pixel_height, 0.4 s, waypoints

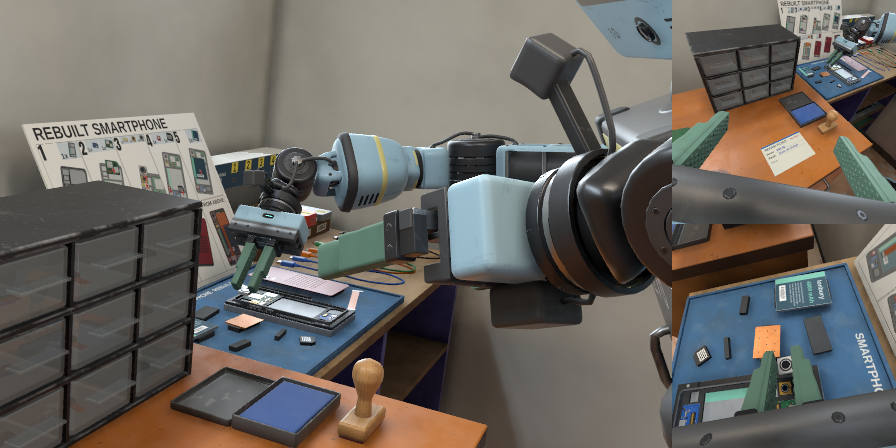R -96 360 1129, -24 68 -69, -94 1 34, 16. L 64 130 475, -51 42 75, 85 13 50, 110. Base. Camera 419, 2 22 97, 99 -10 0

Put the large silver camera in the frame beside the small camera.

R245282050500506500497 L415266288 B500500500
